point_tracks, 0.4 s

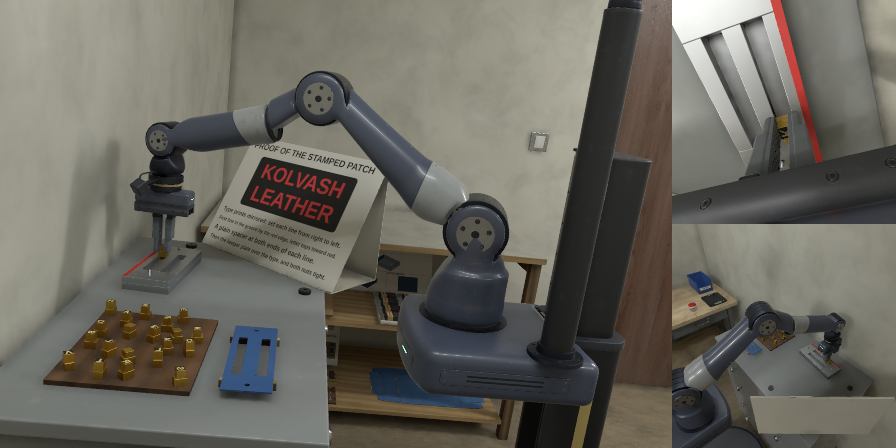R -363 45 1262, -12 97 23, -99 -13 4, 11. Base. Camera 1379, 11 -97 -23
0: (164.6, 188.6, 1.234)
1: (169.0, 245.5, 1.261)
2: (154.6, 243.6, 1.262)
base: (0.000, 0.000, 0.000)

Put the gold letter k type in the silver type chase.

0: (164.7, 192.9, 1.238)
1: (168.2, 249.4, 1.265)
2: (155.5, 247.7, 1.266)
